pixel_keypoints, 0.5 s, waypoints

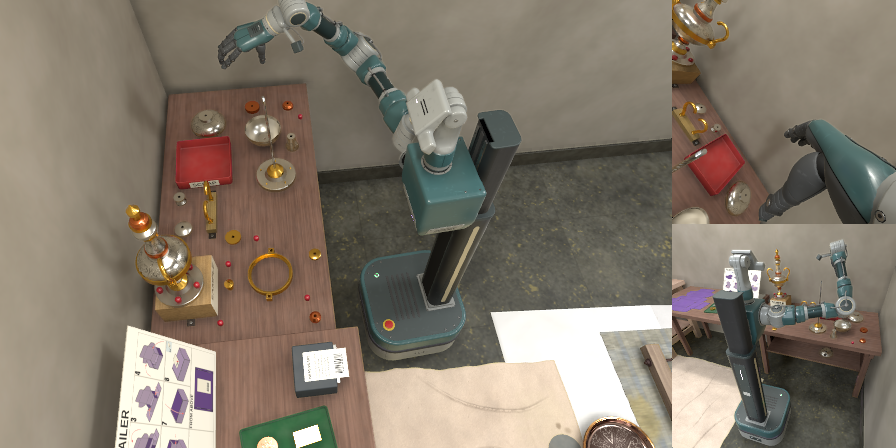R -266 -465 1446, -36 34 87, -86 23 -45, 96, tips 15 -12 123, 21 106 124, 4 106 125, -13 107 122, -28 104 102. Base. Camera 2165, 0 -52 -86

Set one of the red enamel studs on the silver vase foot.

R417212513432263504397275501t500500500i500500500r500500500
